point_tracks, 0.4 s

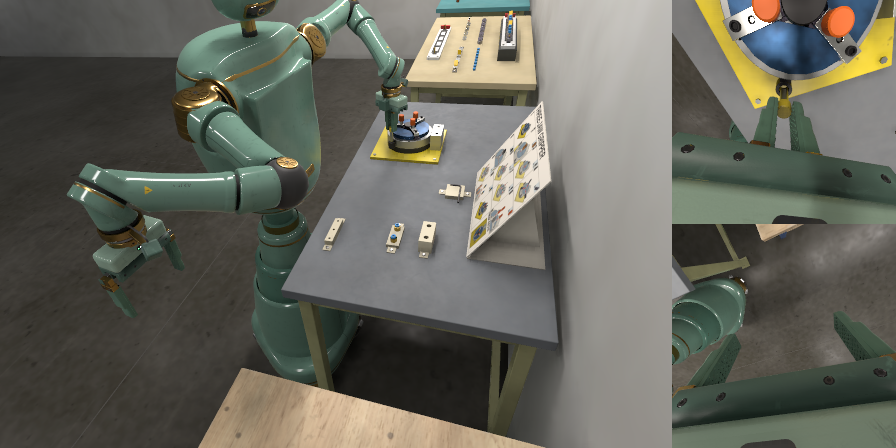R -329 113 756, 10 77 63, -44 60 -67, 110. L 198 -346 1484, 9 78 62, 62 44 -64, 15. Base. Camera 805, -10 -77 -63
0: (126.7, 235.5, 0.681)
1: (178.6, 261.3, 0.800)
2: (126.4, 311.6, 0.713)
10: (390.3, 93.5, 1.409)
11: (394.0, 127.6, 1.472)
12: (387.0, 124.7, 1.495)
base: (0.000, 0.000, 0.000)

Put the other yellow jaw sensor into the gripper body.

0: (126.9, 235.5, 0.681)
1: (178.7, 261.4, 0.800)
2: (126.5, 311.7, 0.713)
10: (390.3, 95.1, 1.413)
11: (392.5, 128.4, 1.481)
12: (388.5, 126.7, 1.494)
